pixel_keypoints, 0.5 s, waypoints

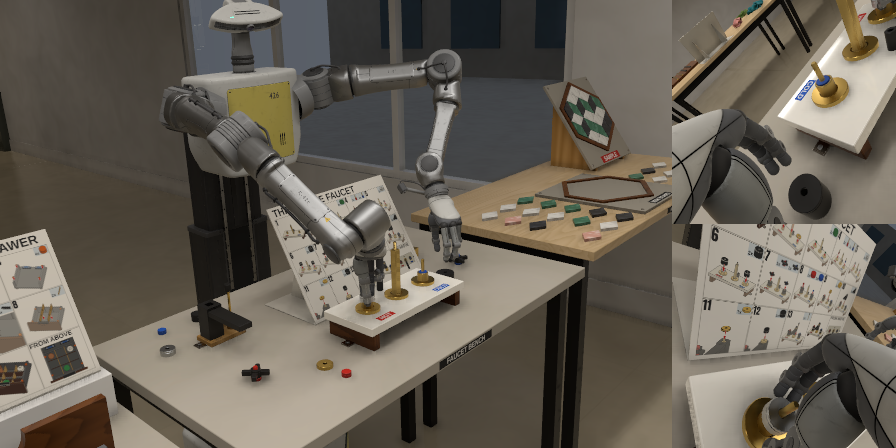R 70 160 1538, 7 95 30, 7 -30 95, 41, tips 14 22 134, 25 79 135, 7 79 135, -11 43 71. L 285 74 1813, 5 95 30, -31 -27 91, 61, tips 12 -12 134, 25 -90 135, 7 -90 135, -11 -43 71. Base. Camera 717, -6 -95 -30

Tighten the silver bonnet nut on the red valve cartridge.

R528529500536610504525598496t499500500i500500500m499501500r500500500 L604476501598532503613548499t500500500i500501500m500500500r500500500 B500500500
